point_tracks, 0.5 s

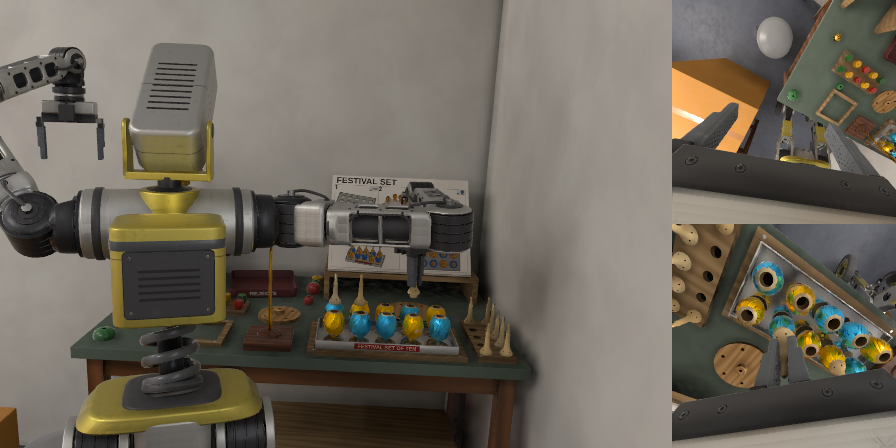R 188 137 1317, -4 98 20, -72 11 -68, 10. L -613 -163 1279, -4 98 20, 97 -2 25, 110. Base. Camera 547, 4 -98 -20
0: (416.8, 231.2, 1.293)
1: (417.4, 278.9, 1.327)
2: (409.6, 281.2, 1.307)
10: (68.5, 100.4, 1.255)
11: (101.7, 153.7, 1.296)
12: (40.9, 152.7, 1.263)
base: (0.000, 0.000, 0.000)

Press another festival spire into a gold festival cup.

0: (389.6, 232.5, 1.309)
1: (389.4, 280.0, 1.340)
2: (383.9, 281.5, 1.326)
10: (68.4, 100.7, 1.255)
11: (101.6, 153.9, 1.296)
12: (40.8, 153.0, 1.263)
